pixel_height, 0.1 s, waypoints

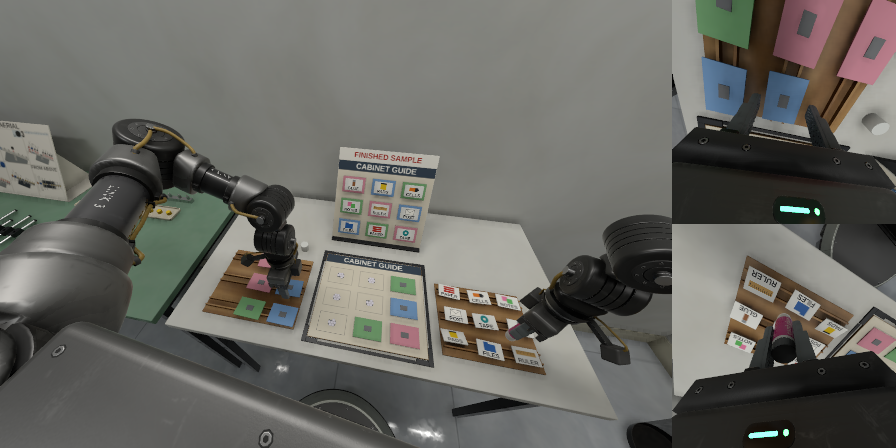R 417 532 173, 0 100 0, -87 0 -48, 25. L -137 603 326, 0 100 0, 15 0 99, 63. Base. Head 16 47. Camera 637, 0 73 68, 100 0 0

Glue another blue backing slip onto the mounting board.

R521329105500500501475 L288284022500500500500 B500500500 E501499
